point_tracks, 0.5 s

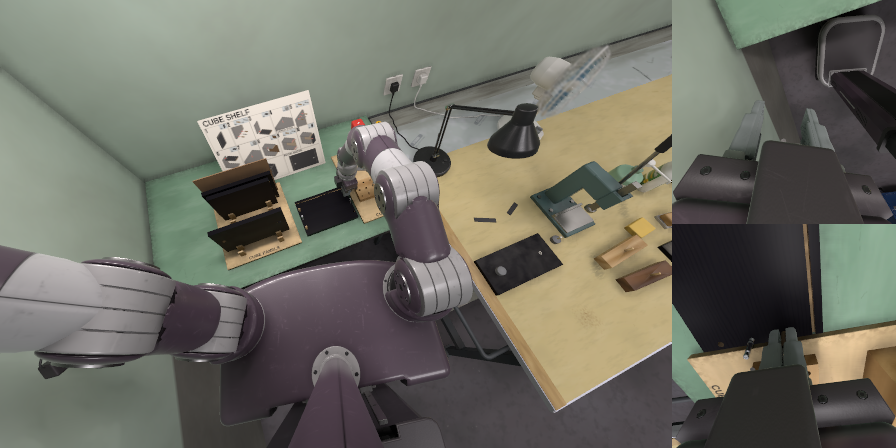R 41 -132 1019, 0 41 91, -38 -85 38, 6. L -460 206 552, 0 42 91, 100 8 -3, 45. Base. Camera 1713, 0 -42 -91
0: (346.1, 173.6, 0.910)
1: (346.2, 193.4, 1.014)
2: (343.7, 188.3, 1.024)
10: (78.3, 310.1, 0.443)
11: (143.0, 316.9, 0.551)
12: (114.5, 314.2, 0.553)
base: (0.000, 0.000, 0.000)

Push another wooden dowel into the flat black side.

0: (346.1, 175.2, 0.917)
1: (345.9, 194.0, 1.023)
2: (344.0, 190.1, 1.031)
10: (78.3, 310.0, 0.443)
11: (143.0, 316.9, 0.551)
12: (114.5, 314.2, 0.553)
